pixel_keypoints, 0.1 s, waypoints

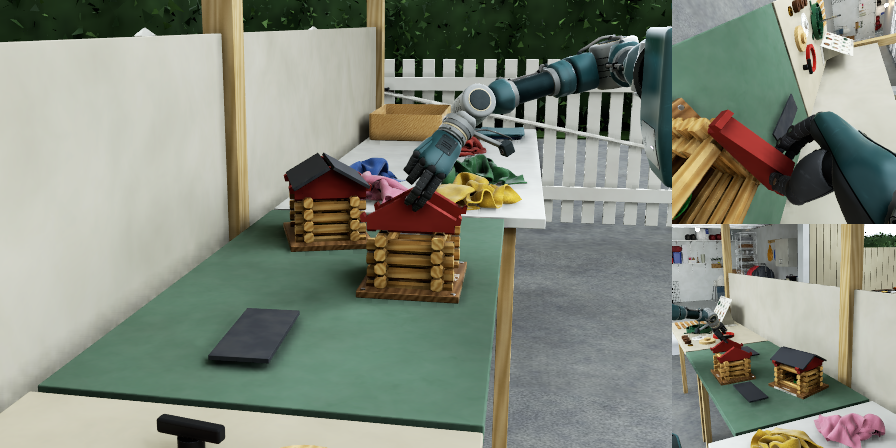R 152 -46 1630, -54 76 36, -24 27 -93, 16, tips 15 29 124, 25 61 126, 6 61 125, -10 43 56, -22 41 51. Base. Camera 524, -1 -97 -23

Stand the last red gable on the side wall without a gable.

R614396501579467497577472506t504525491i497486495m499489495r500500500l501499501 B500500500
